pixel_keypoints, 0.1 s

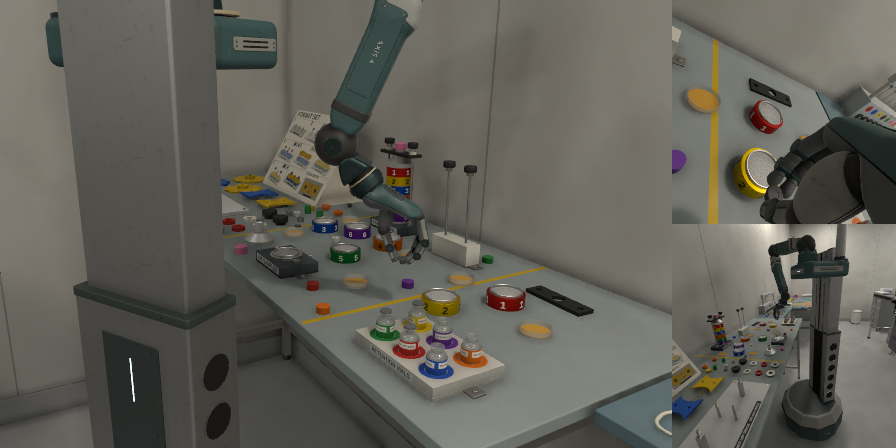R 121 57 1072, 3 96 27, 98 2 -18, 11, tips 15 34 124, 24 61 125, 7 60 125. Base. Camera 444, 1 -96 -27

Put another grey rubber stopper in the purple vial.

R576461445570560446582562445t501508498i499496499m500496498 B500500500
